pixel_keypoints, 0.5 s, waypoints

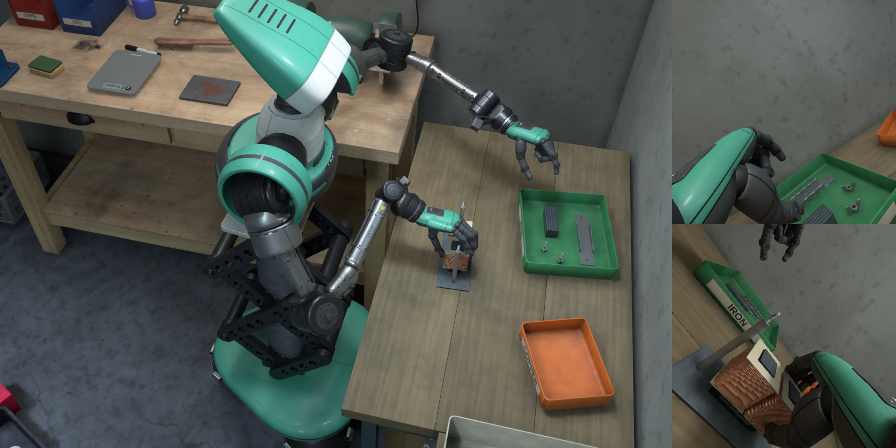R 290 62 1762, 35 85 40, 92 -22 -33, 57, tips 15 13 124, 21 84 125, 4 84 125, -13 85 121, -27 81 109. L 508 -128 1793, 34 91 21, -74 12 66, 36, tips 15 -12 124, 15 -82 125, 6 -43 74, -10 -40 66, -22 -39 60. Base. Camera 2247, -2 -69 -73

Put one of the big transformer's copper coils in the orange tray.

R606446475609516475633507477t503531493i500482498m500490498r500494500l500500500 L690352500693424502715417499t500501500i500501500m500499500r500500500l500499500 B500500500
